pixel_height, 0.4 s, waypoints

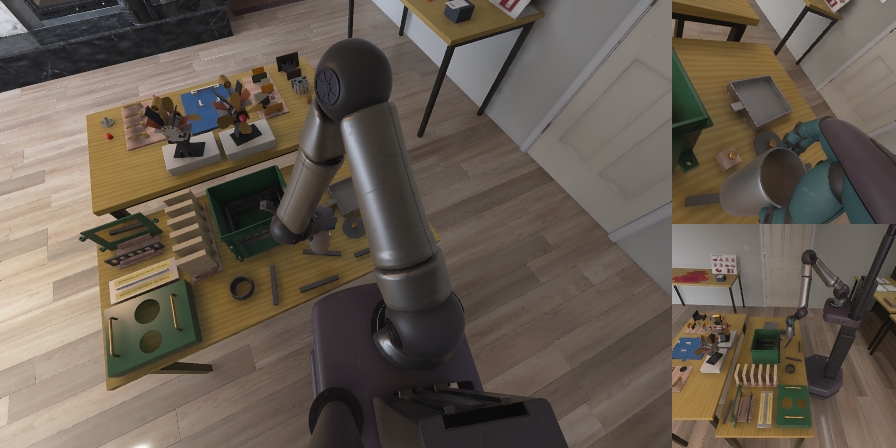R -52 766 389, 0 100 1, 58 0 82, 60, tips 15 9 124, 24 84 125, 7 84 125, -10 42 57, -22 41 52. Base. Camera 982, 0 88 47, 100 0 0

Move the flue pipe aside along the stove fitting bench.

R355217212500500500485t501522497i499490499m500490498r500501500l500500500 B500500500
